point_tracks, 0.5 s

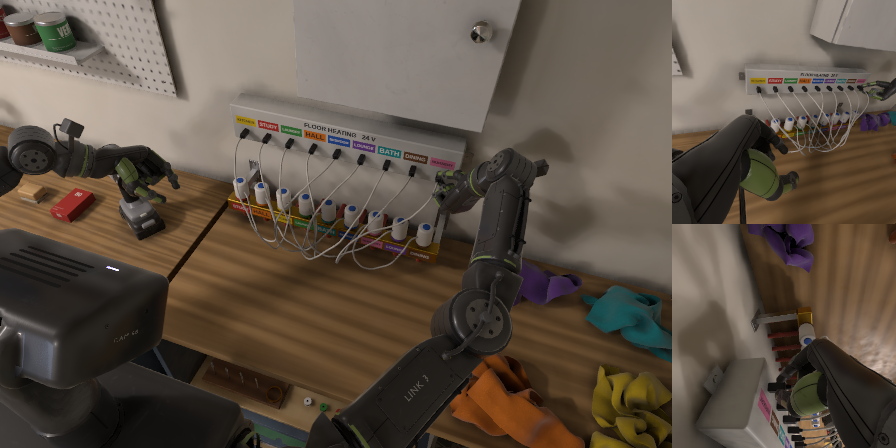R 234 -97 972, -40 -49 78, -3 86 52, 0, tips 11 37 124, 17 57 126, 6 45 63, -10 43 56, -22 42 51. L -328 -65 858, 66 67 34, -34 67 -66, 16, tips 15 -25 124, 15 -69 125, 6 -44 74, -10 -40 66, -22 -39 60. Base. Camera 875, 1 -70 -72
0: (476.8, 203.4, 0.878)
1: (442.1, 174.6, 0.967)
2: (440.7, 182.8, 0.977)
3: (0.011, 0.037, 0.124)
4: (0.017, 0.057, 0.126)
5: (0.006, 0.045, 0.063)
6: (-0.010, 0.043, 0.056)
7: (-0.022, 0.042, 0.051)
10: (114.6, 143.9, 0.817)
11: (160.2, 195.2, 0.846)
12: (171.2, 183.8, 0.870)
13: (0.015, -0.025, 0.124)
14: (0.015, -0.069, 0.125)
15: (0.006, -0.044, 0.074)
16: (-0.010, -0.040, 0.066)
17: (-0.022, -0.039, 0.060)
base: (0.000, 0.000, 0.000)

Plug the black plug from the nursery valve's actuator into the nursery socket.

0: (476.3, 203.6, 0.879)
1: (442.0, 173.8, 0.967)
2: (440.4, 183.3, 0.979)
3: (0.011, 0.033, 0.124)
4: (0.017, 0.061, 0.126)
10: (115.5, 143.6, 0.819)
11: (160.8, 194.9, 0.848)
12: (171.9, 183.3, 0.872)
15: (0.006, -0.044, 0.075)
16: (-0.010, -0.040, 0.065)
17: (-0.021, -0.039, 0.059)
base: (0.000, 0.000, 0.001)
